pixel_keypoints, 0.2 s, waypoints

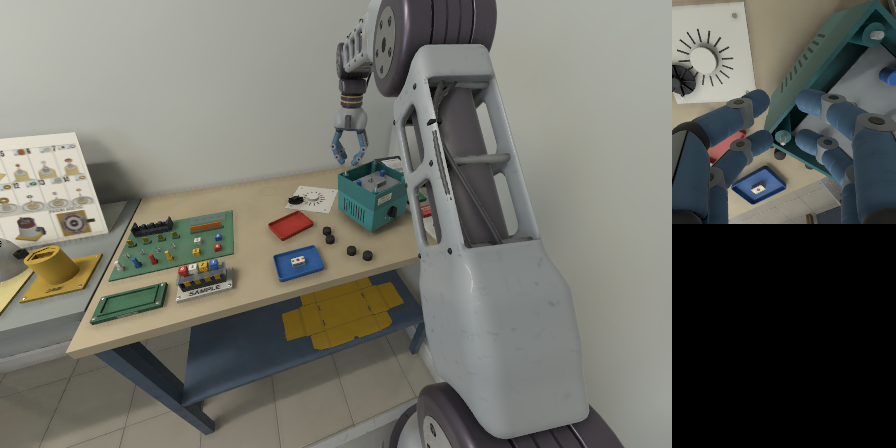R 41 -205 761, -1 78 62, 97 15 -18, 19, tips 19 -18 147, 18 17 146, -18 17 146, -18 -18 146. Base. Head -19 39. Camera 502, 0 -78 -63

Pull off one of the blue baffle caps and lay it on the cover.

R534341489524399500537405480t500499500i500501500m500501500r500499500 B500500500 E498500
